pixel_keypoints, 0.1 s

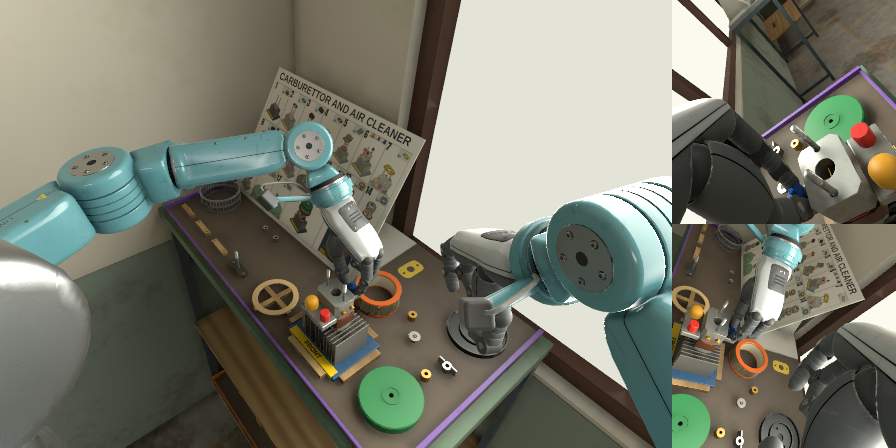R 133 95 449, -4 77 64, -16 -64 75, 29, tips 16 17 107, 16 77 108, 6 44 74. L 27 93 659, -2 79 61, -76 -41 51, 3, tips 16 -33 124, 16 -58 126, 7 -45 63. Base. Camera 620, 4 -77 -64

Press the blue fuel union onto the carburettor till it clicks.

R655503500634663496614603504t500500500i500500500m500500500 L520498501509582502523595499t500502500i500498500m500500500 B500500500
